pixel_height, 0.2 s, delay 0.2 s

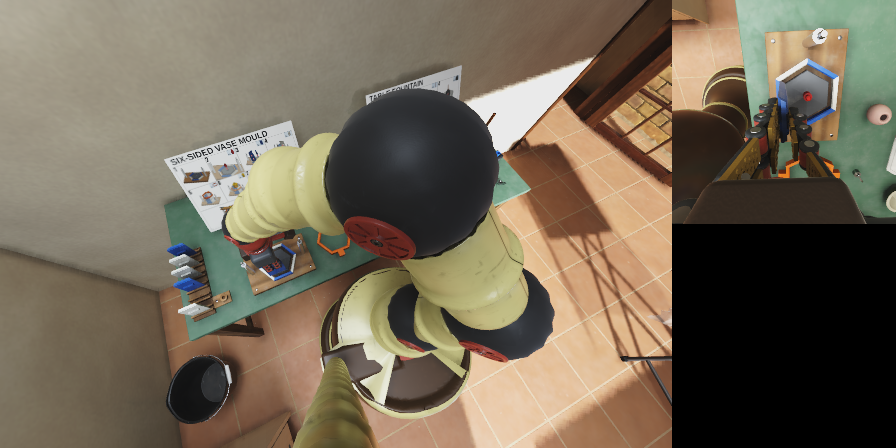R -191 747 213, -1 100 -1, -41 0 91, 10. Camera 904, 0 91 42, 100 0 0

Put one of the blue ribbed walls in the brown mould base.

R275263136501500500490
